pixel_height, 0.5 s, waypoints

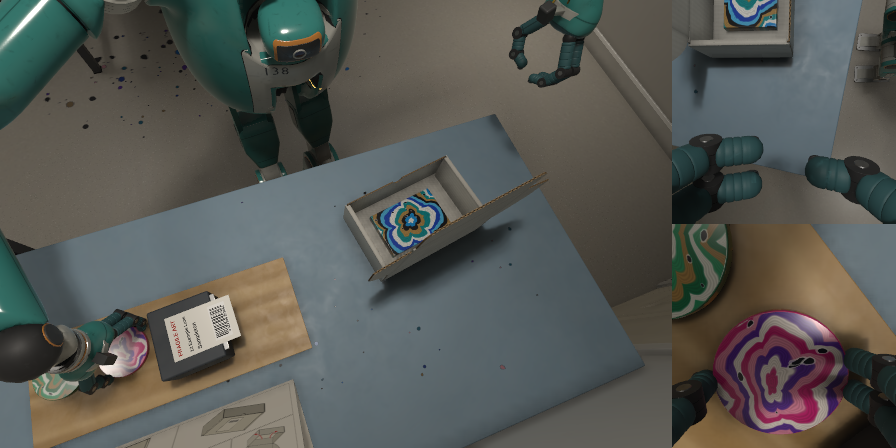R -362 717 10, -2 100 2, 32 -1 95, 83, tips 0 -53 146, 12 47 147, -12 47 147. L 368 508 479, -15 96 -23, -46 14 88, 24, tips 0 21 130, 12 -20 131, -12 -20 130. Base. Camera 742, 4 94 34, 100 -4 0

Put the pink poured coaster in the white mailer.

R103349081500500500485t500514499i500487499m500486499 Lt500500500i500500500m500500501 B500500500
